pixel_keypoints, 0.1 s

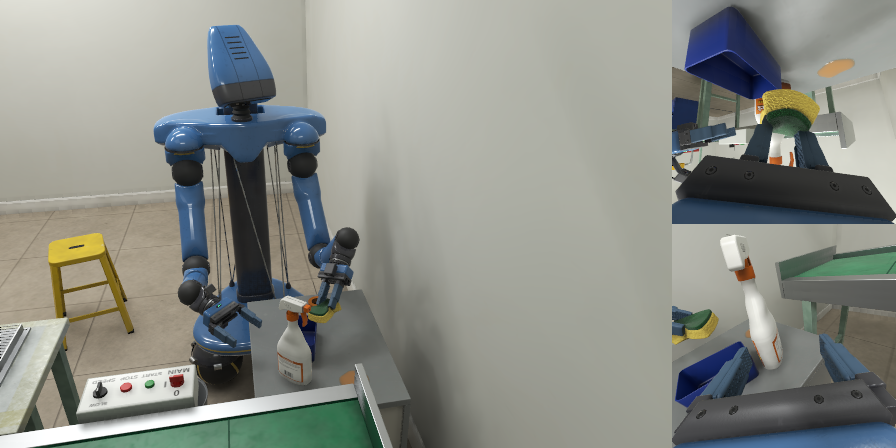R -257 306 1418, 81 45 -39, -56 37 -74, 94. L -29 240 1510, -29 86 -42, 85 4 -52, 32. Camera 1037, 0 -90 -44

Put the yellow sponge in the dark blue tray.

R379627500423644500395675500 L501583480500640482486638475
